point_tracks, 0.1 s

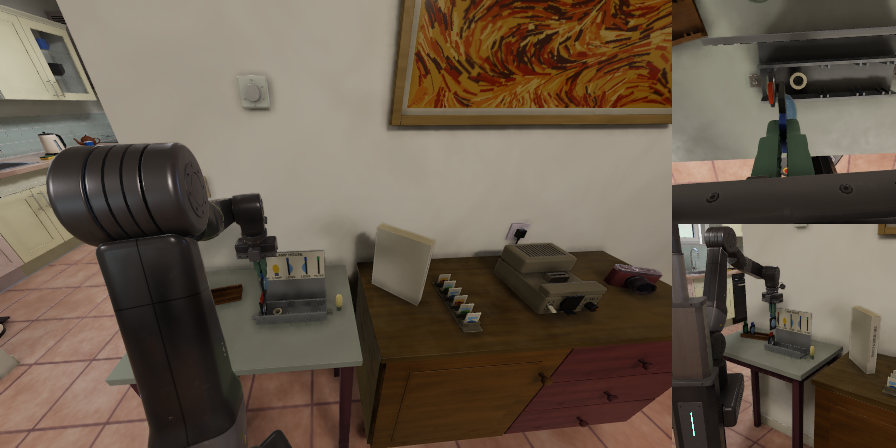R -235 154 711, -1 88 48, 99 -5 10, 5. Base. Camera 679, 0 -88 -47
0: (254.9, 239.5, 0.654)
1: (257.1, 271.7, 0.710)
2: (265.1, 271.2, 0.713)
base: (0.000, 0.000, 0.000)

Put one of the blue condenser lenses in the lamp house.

0: (273.5, 245.1, 0.671)
1: (275.2, 276.0, 0.727)
2: (281.4, 275.7, 0.728)
